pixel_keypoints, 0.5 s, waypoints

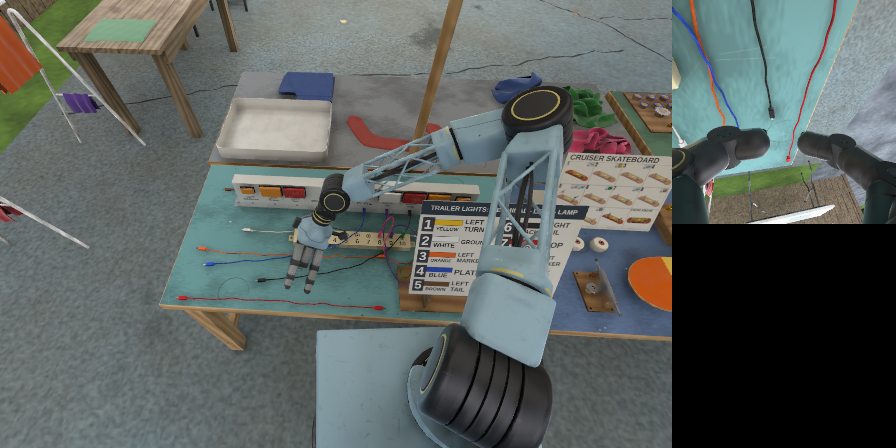R -119 103 1010, -43 66 61, 3 69 -72, 23, tips 0 -25 157, 30 125 157, 0 22 160, -30 125 157. Base. Head -2 57. Camera 1909, 0 -55 -83

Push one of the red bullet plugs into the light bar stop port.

R402539451397558469396582468t500499500i500499501m500500500 B500500500 E500500
